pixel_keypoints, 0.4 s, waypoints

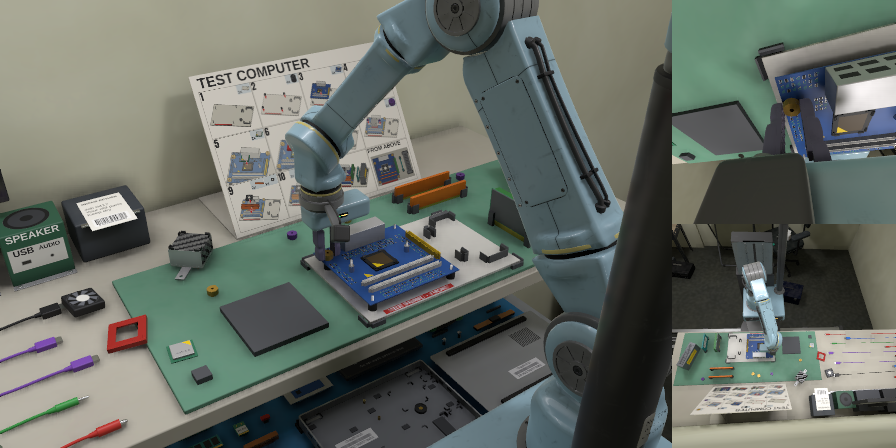R -21 44 1066, 2 86 51, 86 -27 43, 16. Base. Camera 625, -2 -86 -50

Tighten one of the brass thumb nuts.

R483437507478533517493537495
